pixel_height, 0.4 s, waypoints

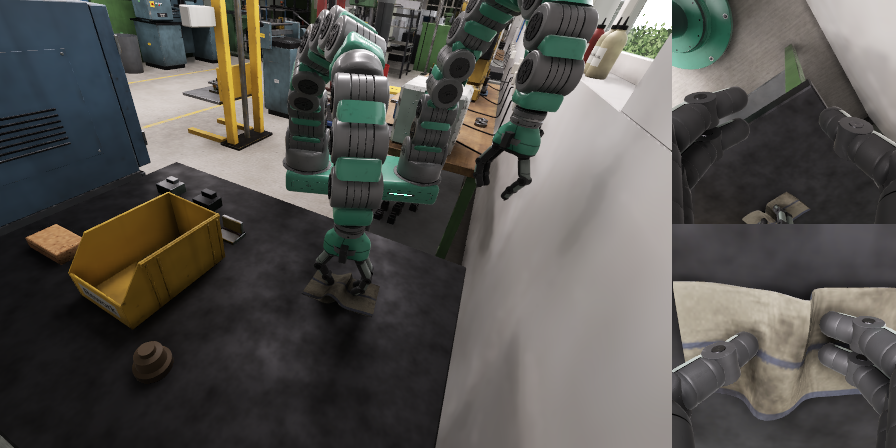R 63 495 454, 2 100 -1, 97 -2 -23, 39, tips 0 -25 143, 12 31 145, -12 30 145. L 404 311 616, 0 100 0, 46 0 -89, 46, tips 0 32 146, 12 -31 147, -12 -31 147. Camera 512, 6 59 80, 99 -10 0

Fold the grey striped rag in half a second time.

R341280022500500500498t500500501i500499501m500497500 L494185201500500500501t500500500i500500500m500500500
